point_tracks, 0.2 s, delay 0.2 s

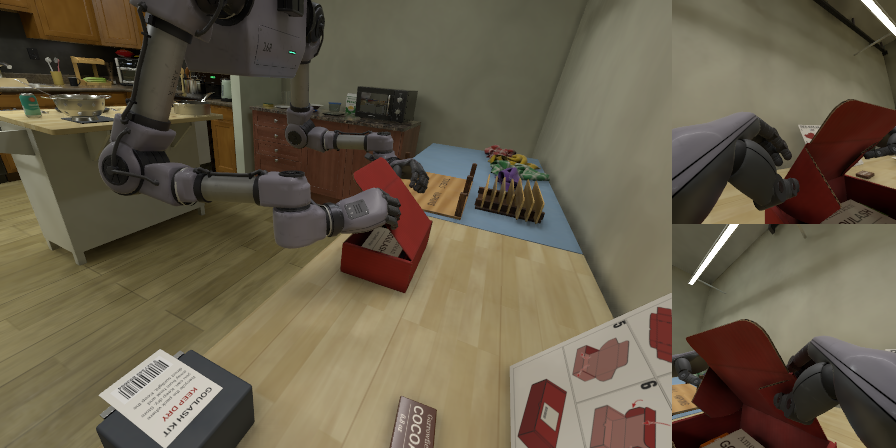R 106 -25 670, 55 20 81, 76 -52 -39, 3, tips 14 39 123, 21 57 125, 5 57 124, -11 55 122, -30 54 109. L 200 -100 849, -10 82 -57, -66 38 65, 25, tips 15 -27 124, 22 -67 125, 5 -67 124, -13 -66 121, -32 -65 109. Base. Camera 1241, 7 -90 -44
0: (356.3, 197.2, 0.573)
1: (378.8, 214.4, 0.675)
2: (387.3, 208.9, 0.666)
3: (0.014, 0.039, 0.123)
4: (0.021, 0.057, 0.125)
5: (0.005, 0.057, 0.124)
6: (-0.011, 0.055, 0.122)
7: (-0.030, 0.054, 0.109)
10: (405.0, 157.7, 0.917)
11: (400.0, 191.0, 0.864)
12: (413.1, 183.7, 0.834)
13: (0.015, -0.027, 0.124)
14: (0.022, -0.067, 0.125)
15: (0.005, -0.067, 0.124)
16: (-0.013, -0.066, 0.121)
17: (-0.032, -0.065, 0.109)
base: (0.000, 0.000, 0.000)

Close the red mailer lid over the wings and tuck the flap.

0: (359.1, 196.0, 0.570)
1: (380.6, 213.5, 0.672)
2: (388.3, 208.9, 0.664)
3: (0.019, 0.069, 0.107)
4: (0.020, 0.039, 0.117)
5: (0.005, 0.049, 0.120)
6: (-0.012, 0.051, 0.120)
10: (417.5, 142.4, 0.895)
11: (399.9, 175.5, 0.860)
12: (419.2, 166.1, 0.808)
13: (0.015, -0.016, 0.124)
14: (0.023, -0.078, 0.125)
15: (0.005, -0.079, 0.125)
16: (-0.014, -0.079, 0.121)
17: (-0.035, -0.079, 0.109)
